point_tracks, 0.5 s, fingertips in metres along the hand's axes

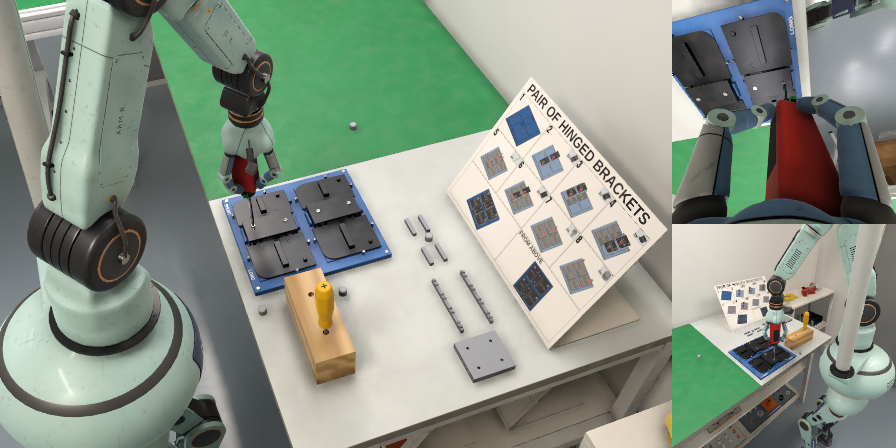R -158 -82 1365, -4 66 75, -93 -29 21, 34, tips 0 -19 144, 25 11 145, -27 11 145. Base. Camera 1927, -1 -67 -74
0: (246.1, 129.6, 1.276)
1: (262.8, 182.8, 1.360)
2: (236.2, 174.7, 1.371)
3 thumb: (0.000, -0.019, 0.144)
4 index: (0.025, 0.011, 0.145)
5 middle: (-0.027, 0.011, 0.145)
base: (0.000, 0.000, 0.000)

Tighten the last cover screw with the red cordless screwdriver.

0: (246.5, 133.0, 1.280)
1: (259.4, 184.7, 1.366)
2: (240.3, 178.9, 1.374)
3 thumb: (-0.001, -0.016, 0.143)
4 index: (-0.012, 0.004, 0.125)
5 middle: (0.013, 0.005, 0.123)
